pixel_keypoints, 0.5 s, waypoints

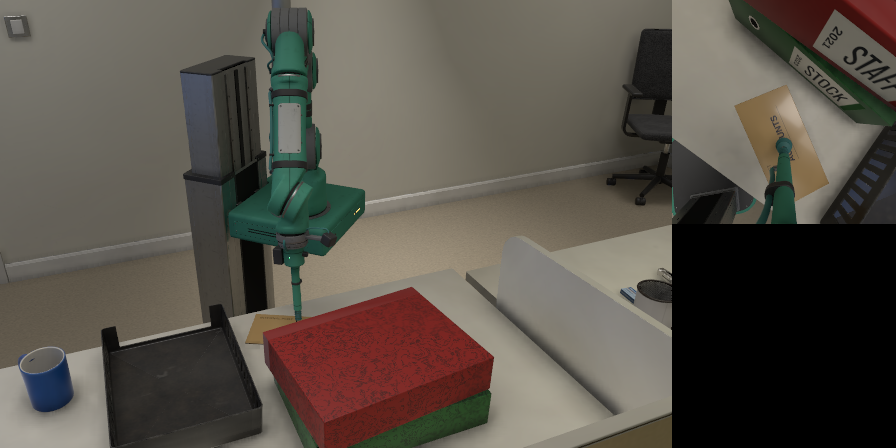R -82 239 1351, 4 95 31, -34 30 -89, 0. Camera 824, -1 -89 -45

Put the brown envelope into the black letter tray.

R452544479457621472452626473
